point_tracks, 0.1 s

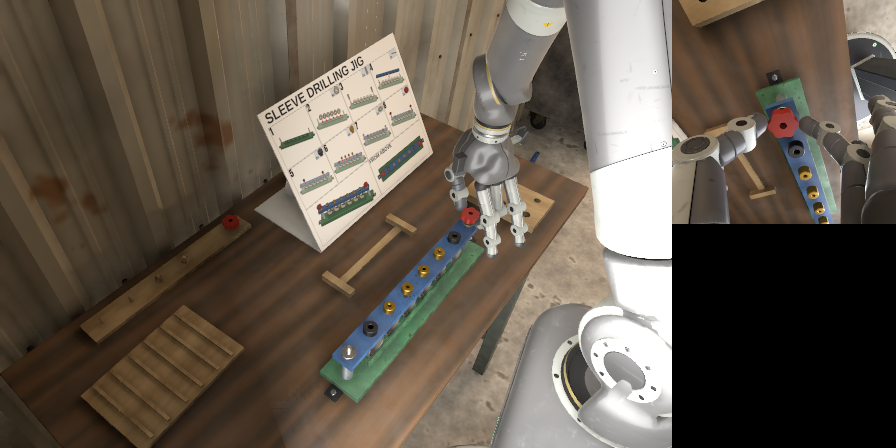R 257 -25 1009, 1 72 70, 48 61 -63, 35, tips 0 -31 175, 30 99 175, 0 27 178, -30 95 176. Base. Camera 816, 2 -70 -72
0: (482.6, 159.3, 0.925)
1: (461.4, 201.5, 1.026)
2: (480.3, 218.9, 0.991)
3: (0.000, -0.031, 0.175)
4: (0.030, 0.099, 0.175)
5: (0.000, 0.027, 0.178)
6: (-0.030, 0.095, 0.176)
base: (0.000, 0.000, 0.000)

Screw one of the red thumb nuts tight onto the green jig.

0: (482.3, 158.6, 0.923)
1: (456.9, 203.4, 1.020)
2: (485.3, 215.3, 0.995)
3: (0.000, -0.032, 0.175)
4: (0.030, 0.111, 0.168)
5: (0.000, 0.030, 0.178)
6: (-0.030, 0.109, 0.168)
